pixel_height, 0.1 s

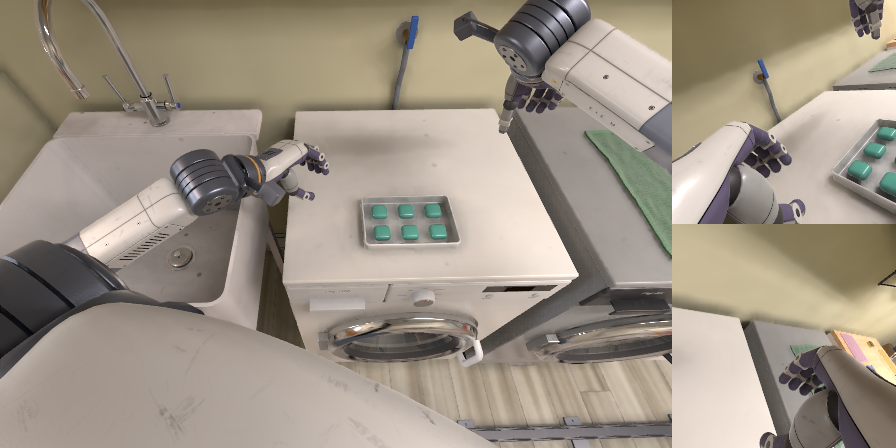R 323 349 479, 14 99 5, 69 -13 71, 58, tips 15 11 124, 21 83 125, 4 84 126, -12 84 122, -28 86 109. L -40 449 406, 46 87 18, -40 38 -83, 40, tips 15 -19 124, 21 -75 126, 4 -75 125, -13 -75 122, -28 -77 109. Base. Camera 873, 0 83 56, 100 0 0

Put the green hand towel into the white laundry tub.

R514113523500500500501t500499500i500500500m500499499l500500500 L314181423500500500499t500500500i500499500m500500500r500500500l500500500 B529444497
